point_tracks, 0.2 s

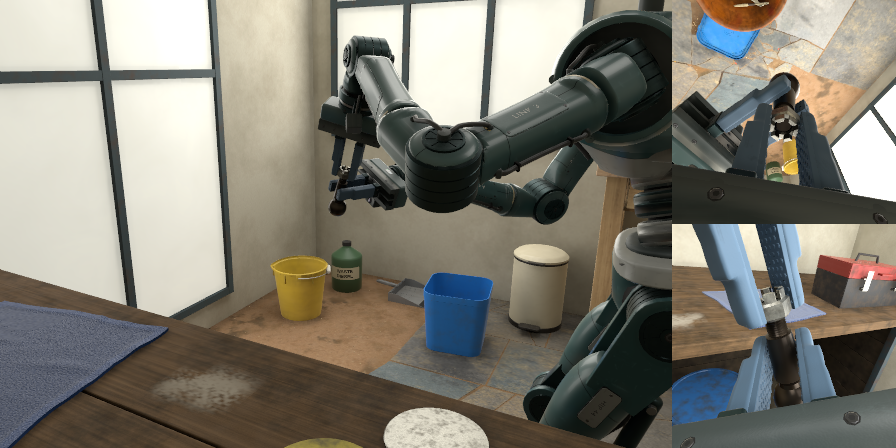R 6 -63 1011, -85 16 -50, -49 -57 66, 20. L 16 -96 988, -16 80 58, -93 -32 19, 21. Camera 382, -1 -96 -28
0: (390.9, 180.9, 1.070)
1: (343.8, 194.6, 0.998)
2: (333.2, 183.1, 1.024)
10: (356.1, 107.8, 0.918)
11: (333.2, 165.8, 0.991)
12: (354.5, 172.8, 0.984)

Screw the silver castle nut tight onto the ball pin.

0: (391.0, 180.6, 1.070)
1: (341.2, 191.3, 1.004)
2: (335.9, 185.4, 1.017)
10: (356.6, 107.8, 0.918)
11: (340.6, 166.7, 0.993)
12: (348.2, 171.9, 0.982)
